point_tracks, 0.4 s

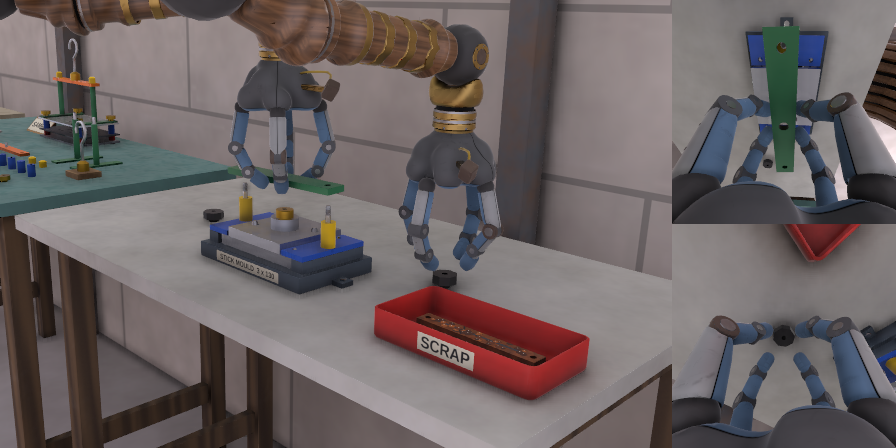R 160 42 1132, -2 96 27, -74 -19 65, 51, tips 0 -35 178, 36 0 178, 0 36 179, -36 0 179. L -81 -71 1193, 1 95 30, -1 30 -95, 43, tips 0 32 177, 32 -3 177, 3 -31 177, -31 2 177. Camera 392, 2 -96 -27
0: (450.2, 171.2, 1.100)
1: (465.9, 257.7, 1.109)
2: (425.3, 246.9, 1.155)
3: (0.000, -0.035, 0.178)
4: (0.036, 0.000, 0.178)
5: (0.000, 0.036, 0.179)
6: (-0.036, 0.000, 0.179)
10: (279.7, 98.2, 1.157)
11: (280.6, 181.9, 1.163)
12: (283.8, 171.7, 1.223)
13: (0.000, 0.032, 0.177)
14: (0.032, -0.003, 0.177)
15: (0.003, -0.031, 0.177)
16: (-0.031, 0.002, 0.177)

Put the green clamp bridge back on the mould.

0: (450.1, 171.2, 1.100)
1: (465.8, 257.6, 1.109)
2: (425.4, 246.9, 1.155)
6: (-0.036, 0.000, 0.178)
10: (279.8, 112.7, 1.161)
11: (281.8, 194.6, 1.174)
12: (284.7, 186.4, 1.220)
13: (0.001, 0.019, 0.171)
14: (0.013, 0.012, 0.167)
15: (-0.012, -0.014, 0.168)
16: (-0.014, -0.012, 0.168)
